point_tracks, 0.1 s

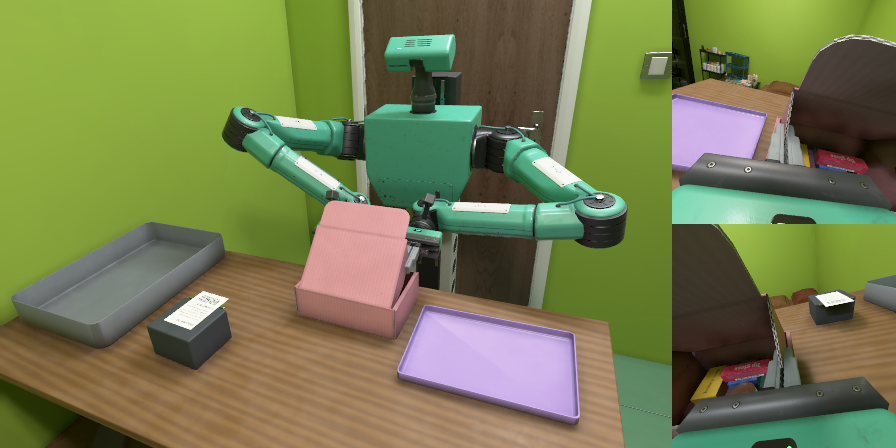R -39 86 1049, -42 60 -68, -88 -12 45, 2. L 150 92 956, -39 54 -75, -92 -16 36, 2. Base. Camera 621, -7 -90 -43
0: (339.7, 228.4, 1.130)
1: (322.8, 260.0, 1.043)
2: (314.6, 258.6, 1.054)
10: (417.7, 234.7, 1.046)
11: (399.0, 264.5, 0.961)
12: (409.2, 266.5, 0.952)
base: (0.000, 0.000, 0.000)

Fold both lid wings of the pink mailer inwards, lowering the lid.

0: (339.7, 228.5, 1.130)
1: (323.4, 260.6, 1.044)
2: (314.9, 259.2, 1.055)
10: (417.8, 234.7, 1.046)
11: (399.0, 264.5, 0.960)
12: (409.4, 266.6, 0.952)
